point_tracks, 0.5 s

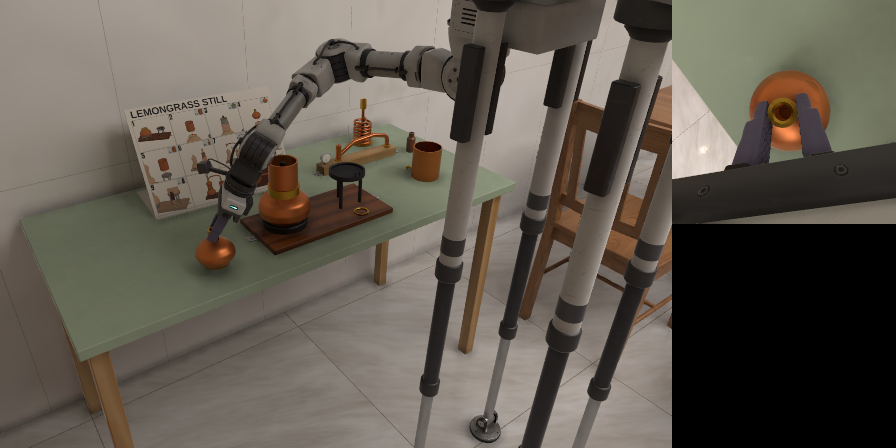R -278 20 1264, -50 78 37, -16 -51 85, 23. Base. Camera 1493, 1 -86 -52
0: (235.5, 189.1, 1.219)
1: (212.3, 236.7, 1.246)
2: (212.9, 226.7, 1.282)
base: (0.000, 0.000, 0.000)

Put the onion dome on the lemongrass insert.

0: (251.8, 140.9, 1.200)
1: (227.5, 186.5, 1.241)
2: (228.5, 182.4, 1.258)
